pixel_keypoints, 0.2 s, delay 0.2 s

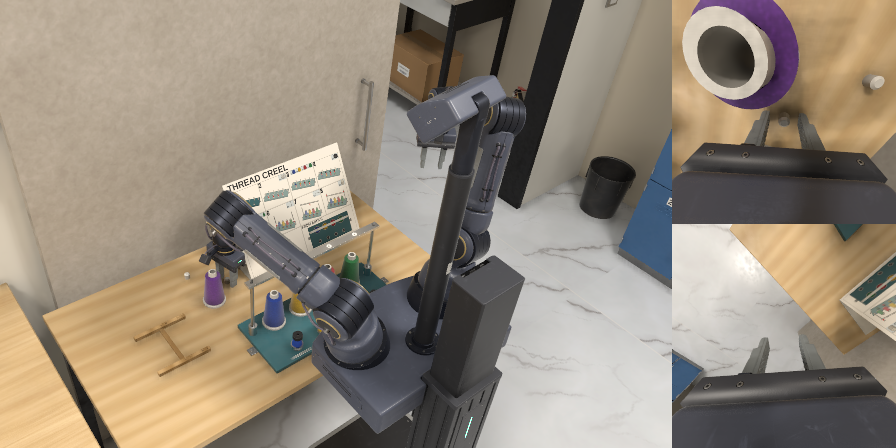R 291 -184 2047, -6 76 64, -100 -6 -2, 43. L -322 162 1987, -6 76 64, -80 -42 43, 40. Base. Camera 1436, 7 -76 -64

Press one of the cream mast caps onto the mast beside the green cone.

R600359500 L389536500389577496393582504 B500500500
